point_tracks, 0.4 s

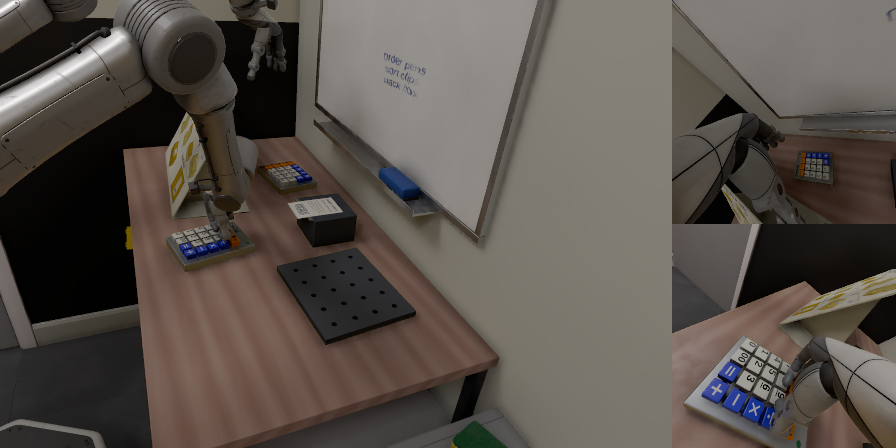R -266 24 1061, -2 90 43, -51 -38 77, 9, tips 16 31 122, 19 65 120, 7 47 80, -10 43 71. L -162 -364 1100, -8 85 51, -38 45 -81, 104, tips 9 10 133, 25 -112 135, 6 -113 135, -11 -113 131. Base. Camera 1379, 8 -86 -51
0: (213.6, 184.1, 1.010)
1: (220.4, 236.0, 1.050)
2: (216.2, 230.9, 1.073)
3: (0.016, 0.031, 0.122)
4: (0.019, 0.065, 0.120)
5: (0.007, 0.047, 0.080)
6: (-0.010, 0.043, 0.071)
10: (266.6, 14.0, 1.038)
11: (252.8, 74.1, 1.050)
12: (278.9, 64.5, 1.150)
13: (0.009, 0.010, 0.133)
14: (0.025, -0.112, 0.135)
15: (0.006, -0.113, 0.135)
16: (-0.011, -0.113, 0.131)
base: (0.000, 0.000, 0.000)

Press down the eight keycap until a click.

0: (214.0, 190.6, 1.018)
1: (221.7, 243.2, 1.052)
2: (216.0, 236.1, 1.084)
3: (0.016, 0.030, 0.124)
4: (0.015, 0.087, 0.129)
5: (0.006, 0.047, 0.080)
10: (266.9, 14.1, 1.039)
11: (253.1, 74.1, 1.050)
12: (279.2, 64.6, 1.150)
